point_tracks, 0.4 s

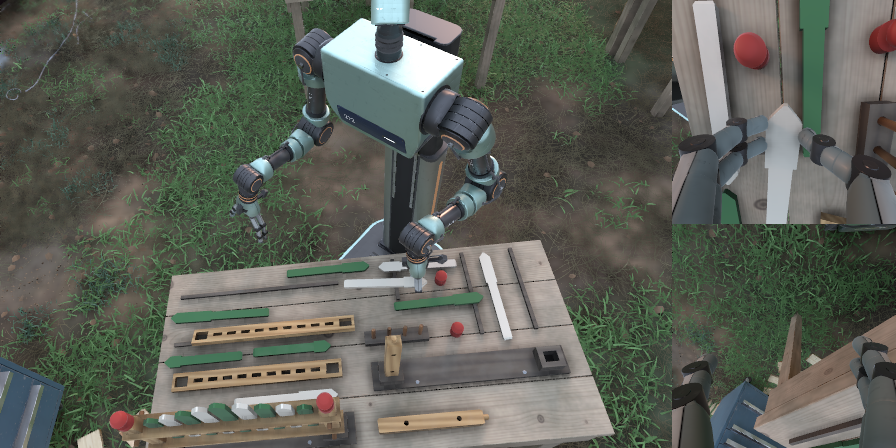R -305 5 1558, -16 61 78, 77 57 -28, 126, tips 0 -75 146, 12 74 147, -12 74 147. L 246 172 1363, 15 57 81, -3 82 -57, 28, tips 0 22 144, 12 -23 146, -12 -23 145. Base. Camera 1323, -8 -56 -82
0: (247.0, 202.0, 1.464)
1: (231.9, 212.4, 1.579)
2: (262.1, 236.5, 1.537)
3: (0.000, -0.075, 0.146)
4: (0.012, 0.074, 0.147)
5: (-0.012, 0.074, 0.147)
10: (416.0, 259.8, 1.266)
11: (416.8, 286.9, 1.349)
12: (415.6, 272.7, 1.377)
13: (0.000, 0.022, 0.144)
14: (0.012, -0.023, 0.146)
15: (-0.012, -0.023, 0.145)
base: (0.000, 0.000, 0.000)

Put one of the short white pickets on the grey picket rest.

0: (247.1, 202.0, 1.464)
1: (231.9, 212.4, 1.579)
2: (262.1, 236.5, 1.537)
10: (414.6, 257.3, 1.294)
11: (416.1, 281.0, 1.383)
12: (414.3, 271.4, 1.402)
13: (0.000, 0.002, 0.137)
14: (0.012, -0.006, 0.141)
15: (-0.012, -0.007, 0.140)
